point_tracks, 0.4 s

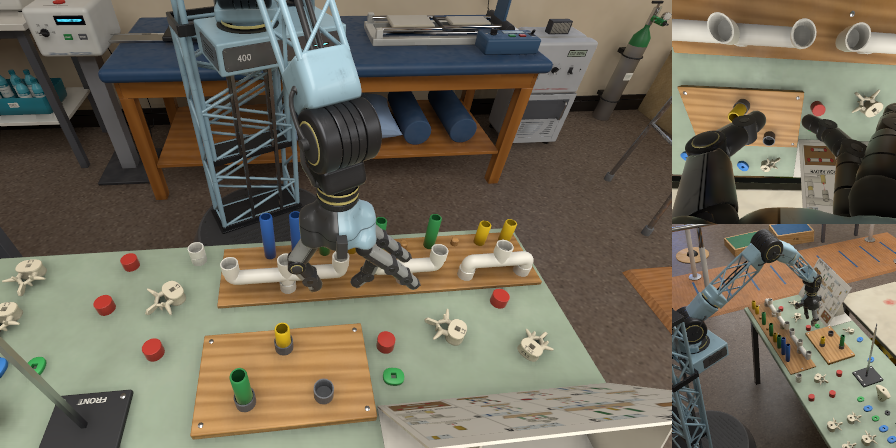R 1 94 690, -1 74 68, 99 -7 9, 48, tips 0 -37 176, 30 125 157, 0 35 178, -30 124 157. Base. Camera 1421, 2 -73 -69
0: (336.2, 226.7, 0.609)
1: (315.6, 279.7, 0.687)
2: (355.3, 276.5, 0.693)
3: (0.000, -0.037, 0.176)
4: (0.030, 0.125, 0.157)
5: (0.000, 0.035, 0.178)
6: (-0.030, 0.124, 0.157)
base: (0.000, 0.000, 0.000)

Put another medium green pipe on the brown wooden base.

0: (379.2, 199.9, 0.664)
1: (354.8, 251.7, 0.742)
2: (391.6, 249.1, 0.748)
4: (0.030, 0.124, 0.158)
6: (-0.030, 0.124, 0.158)
